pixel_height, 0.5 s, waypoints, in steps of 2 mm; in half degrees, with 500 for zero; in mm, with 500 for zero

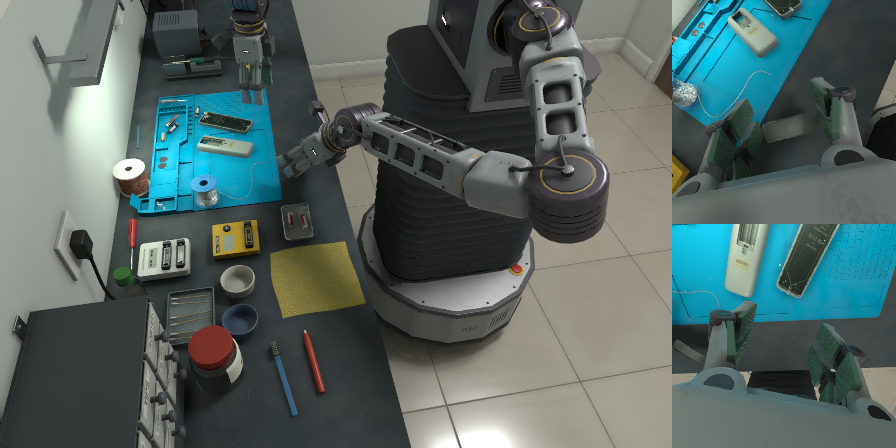R -187 686 1062, -1 100 0, 16 0 99, 72. L -84 751 890, -56 71 43, 62 1 78, 69. Camera 1573, 0 74 67, 100 0 0

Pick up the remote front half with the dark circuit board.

R240108411501517501500 L301168392500502500495
